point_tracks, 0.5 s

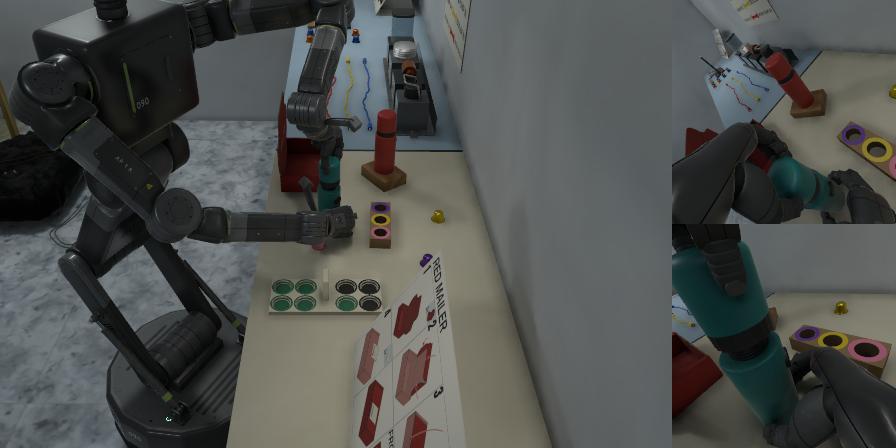R -15 -15 1576, -27 7 96, 94 -21 28, 51, tips 15 13 124, 23 80 125, 6 79 126, -10 43 56, -22 42 51. L -14 -145 1483, 0 79 61, -32 58 -75, 42, tips 15 -17 124, 24 -74 125, 6 -75 125, -11 -43 56, -22 -42 51. Base. Camera 1778, 0 -79 -61
0: (342.3, 213.3, 1.461)
1: (316.3, 220.2, 1.566)
2: (342.2, 214.5, 1.586)
3: (0.015, 0.013, 0.124)
4: (0.023, 0.080, 0.125)
5: (0.006, 0.079, 0.126)
6: (-0.010, 0.043, 0.056)
7: (-0.022, 0.042, 0.051)
10: (329.1, 118.9, 1.409)
11: (325.1, 169.8, 1.459)
12: (333.6, 156.7, 1.506)
13: (0.015, -0.017, 0.124)
14: (0.024, -0.074, 0.125)
15: (0.006, -0.075, 0.125)
16: (-0.011, -0.043, 0.056)
17: (-0.022, -0.042, 0.051)
base: (0.000, 0.000, 0.000)

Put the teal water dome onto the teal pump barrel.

0: (342.3, 213.4, 1.461)
1: (319.1, 219.6, 1.569)
2: (339.5, 215.1, 1.584)
3: (0.015, 0.047, 0.115)
4: (0.022, 0.063, 0.122)
5: (0.006, 0.063, 0.121)
7: (-0.022, 0.042, 0.050)
10: (329.1, 121.6, 1.414)
11: (329.2, 170.9, 1.469)
12: (329.2, 160.4, 1.506)
13: (0.017, -0.043, 0.119)
14: (0.022, -0.061, 0.123)
15: (0.006, -0.064, 0.122)
16: (-0.010, -0.043, 0.056)
17: (-0.021, -0.041, 0.051)
